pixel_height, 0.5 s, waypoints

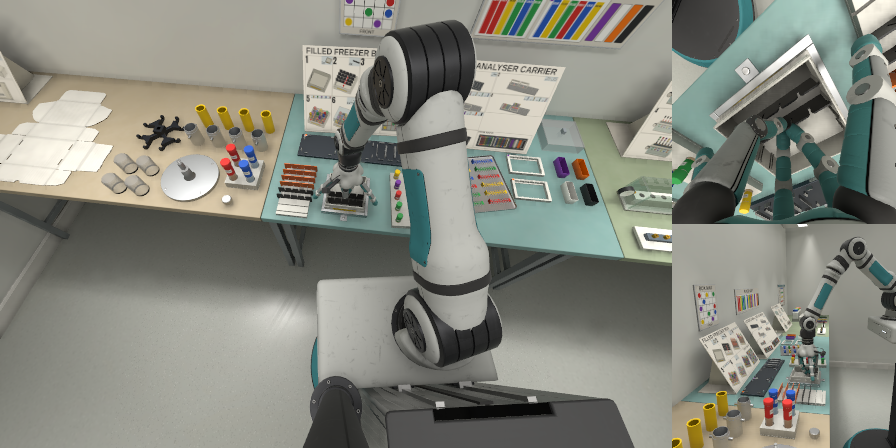R 37 808 533, -1 100 0, 12 0 99, 2, tips 0 -8 146, 102 -33 138, 7 7 147, -6 7 147, -102 -33 138. Base. Camera 855, 0 89 45, 100 0 0

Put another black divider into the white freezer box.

R345192046500500500508t500494500i500500500m503504500r497504501l500500500 B500500500
